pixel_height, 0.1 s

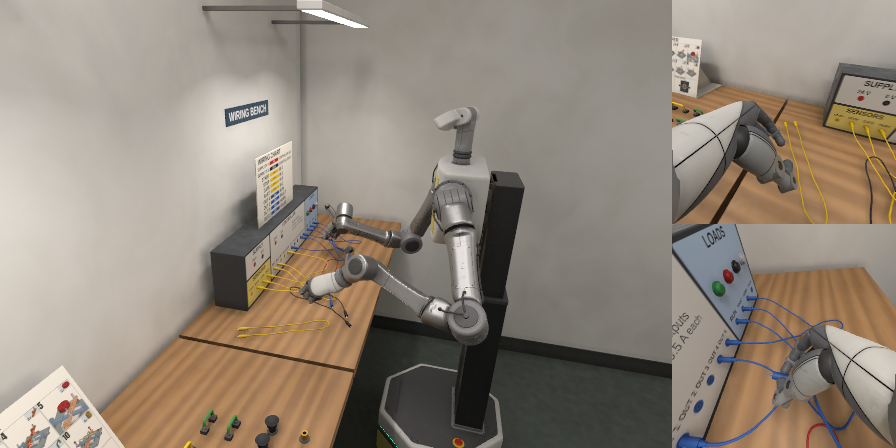R -37 849 1923, -62 79 4, 41 28 87, 0, tips 18 40 122, 19 62 123, 7 49 68, -11 46 60. L -56 749 1229, -21 80 57, 94 0 34, 13, tips 16 -31 122, 18 -71 123, 6 -47 80, -11 -43 71. Base. Camera 932, 1 37 93, 100 -2 0

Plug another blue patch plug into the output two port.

R312240077493487502500t501510496i502489495m500499501r500500500 L313293183500500500499t500500500i500501500m500500500r500500500 B500500500
